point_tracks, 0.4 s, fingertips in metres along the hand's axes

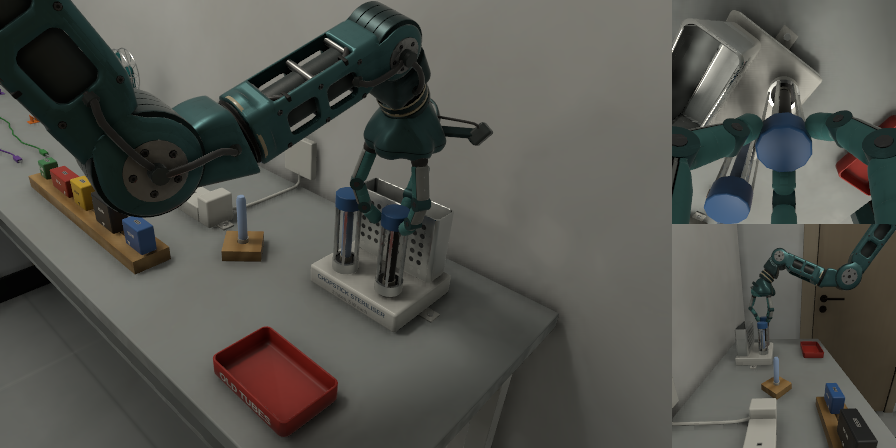R 80 -14 714, -4 86 51, -60 39 -70, 36, tips 0 -27 153, 23 13 154, -23 13 153. Base. Camera 1352, 4 -86 -51
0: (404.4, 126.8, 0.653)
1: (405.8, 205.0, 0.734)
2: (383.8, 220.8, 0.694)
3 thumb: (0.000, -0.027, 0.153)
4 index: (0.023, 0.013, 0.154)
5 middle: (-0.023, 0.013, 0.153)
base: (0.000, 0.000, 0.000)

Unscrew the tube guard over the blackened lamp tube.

0: (404.8, 127.3, 0.654)
1: (390.6, 206.4, 0.730)
2: (399.6, 220.2, 0.699)
3 thumb: (0.000, 0.008, 0.131)
4 index: (-0.019, -0.011, 0.117)
5 middle: (0.018, -0.010, 0.119)
